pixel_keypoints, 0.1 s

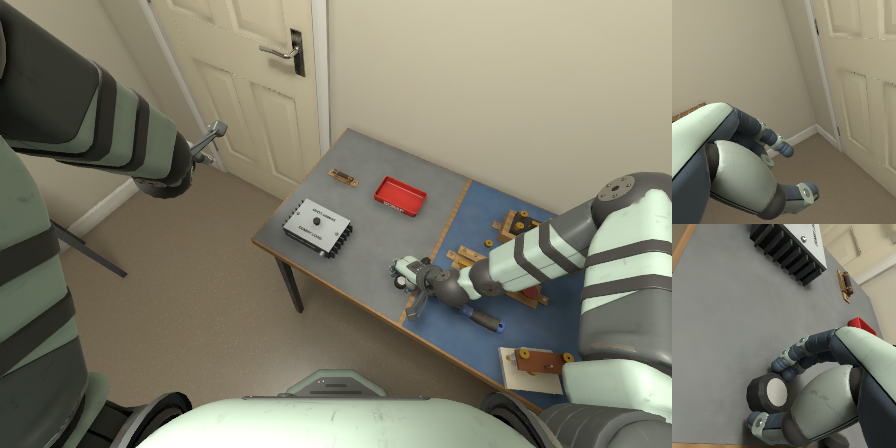R 168 147 765, 0 52 85, -48 -75 46, 39, tips 12 14 104, 20 65 105, 5 66 105, -8 34 55. L -262 -136 574, 19 -1 98, 81 57 -15, 18, tips 13 -18 105, 13 -61 106, 6 -37 62, -9 -34 55. Base. Head 0 58. Camera 746, 0 -53 -85

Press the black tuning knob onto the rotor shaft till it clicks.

R574555500570596502558571497t500504500i500495500m500495500r500500500 L314368500372402499355385501t500500500i500499500m500500500r500500500 E499499
